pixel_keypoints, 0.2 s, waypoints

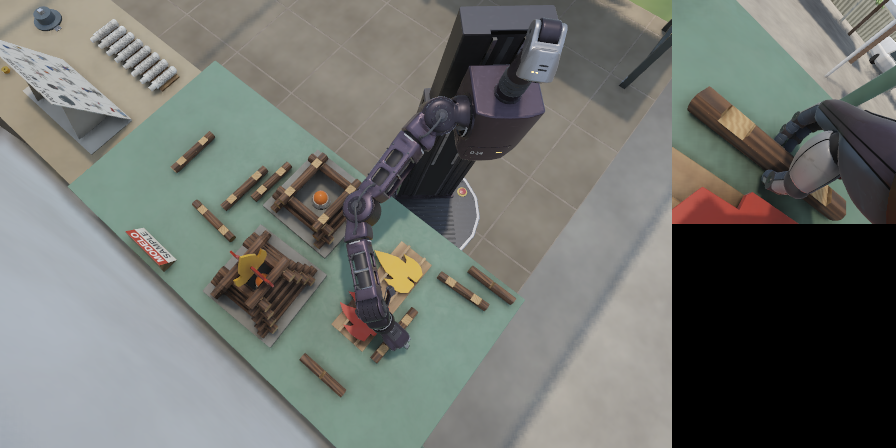R 172 321 1161, 0 31 95, 75 63 -20, 29, tips 13 20 104, 20 61 105, 5 61 105, -8 34 55, -18 33 50. Base. Camera 1225, 0 -31 -95

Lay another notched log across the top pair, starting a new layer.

R564659502552656501563670503t500502500i500496501m500496501r500500501l500500500 B500500500
